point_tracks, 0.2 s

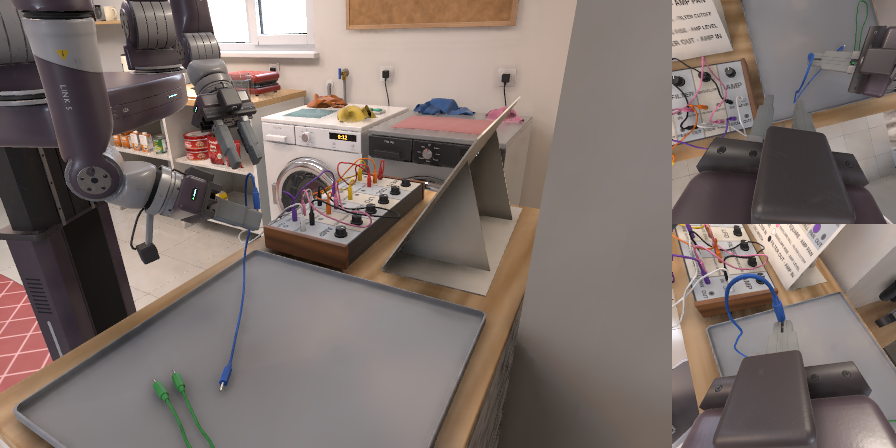R -133 -6 684, 80 28 53, 57 -8 -81, 2. L -161 -117 772, 41 90 -15, -79 27 -55, 30. Base. Camera 1286, -3 -91 -42
0: (174.3, 194.9, 0.620)
1: (247.5, 219.7, 0.693)
2: (253.4, 218.4, 0.675)
10: (218.7, 98.7, 0.789)
11: (231.1, 159.7, 0.758)
12: (256.5, 154.3, 0.785)
base: (0.000, 0.000, 0.000)

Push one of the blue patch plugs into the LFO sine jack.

0: (157.7, 205.1, 0.623)
1: (233.7, 216.2, 0.702)
2: (238.4, 218.8, 0.685)
10: (209.8, 100.0, 0.760)
11: (219.6, 163.6, 0.727)
12: (247.2, 158.2, 0.752)
